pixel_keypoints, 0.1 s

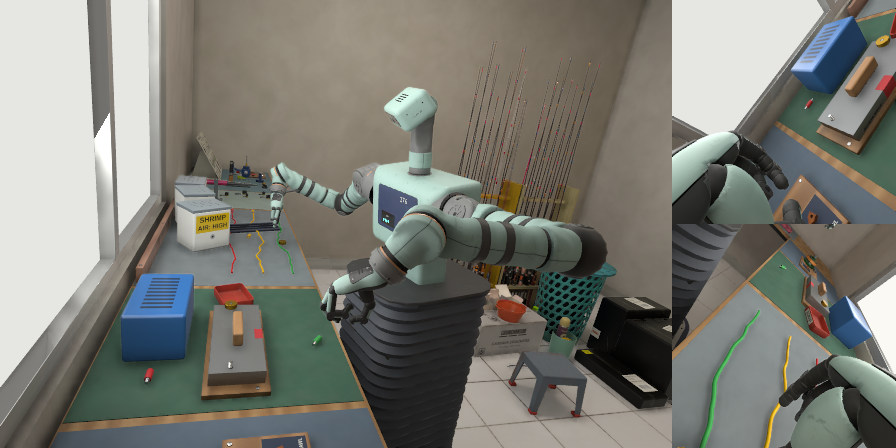R -233 -3 1563, -13 95 28, -5 28 -96, 29, tips 12 10 104, 13 68 106, 5 36 62. L 14 169 677, -12 95 28, 99 10 7, 5, tips 14 -26 90, 15 -52 92, 5 -37 62. Base. Camera 569, 12 -95 -29

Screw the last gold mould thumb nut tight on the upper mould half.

R448461523446502520445506527t499499500i500501500m500500499 L517549500t500500500i500500500m500500499
